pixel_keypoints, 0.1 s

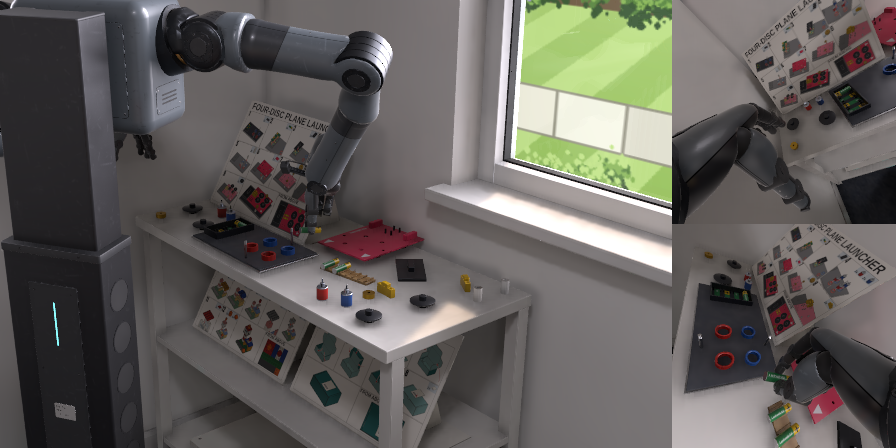R -55 4 2188, -13 95 29, 2 -29 96, 0, tips 16 34 123, 24 57 125, 6 45 64, -14 43 56. L -496 -158 2341, 0 94 34, -63 26 -73, 96, tips 17 13 122, 29 -106 123, 6 -107 125, -18 -107 121. Base. Camera 849, 0 -94 -34

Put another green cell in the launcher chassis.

R461419517452496513455493515t502510497i499490497m500500500r500500500 L292329500276409500314394500t500500500i500500500m500500500r500500500 B500500500
